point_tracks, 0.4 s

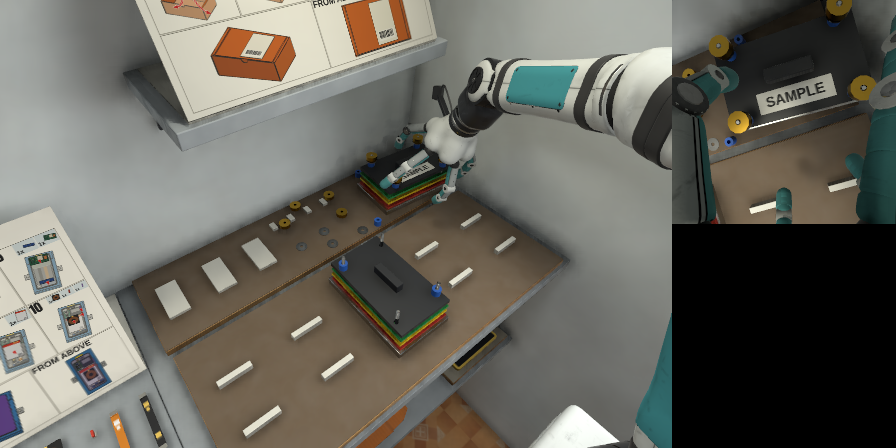R 192 -122 847, -23 37 90, 74 67 -9, 133, tips 0 -74 147, 113 -37 129, 44 60 147, -44 60 147, -113 -37 129. Base. Camera 648, -1 -71 -70
0: (453.8, 133.0, 0.740)
1: (398.5, 142.1, 0.854)
2: (452.9, 189.5, 0.840)
3: (0.000, -0.074, 0.147)
4: (0.113, -0.037, 0.129)
5: (0.044, 0.060, 0.147)
6: (-0.044, 0.060, 0.147)
7: (-0.113, -0.037, 0.129)
base: (0.000, 0.000, 0.000)

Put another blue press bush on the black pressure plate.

0: (455.2, 134.8, 0.717)
1: (399.1, 158.7, 0.820)
2: (454.7, 180.1, 0.829)
3: (0.000, -0.064, 0.147)
4: (0.114, -0.037, 0.129)
5: (0.033, 0.046, 0.147)
6: (-0.033, 0.046, 0.147)
7: (-0.113, -0.036, 0.129)
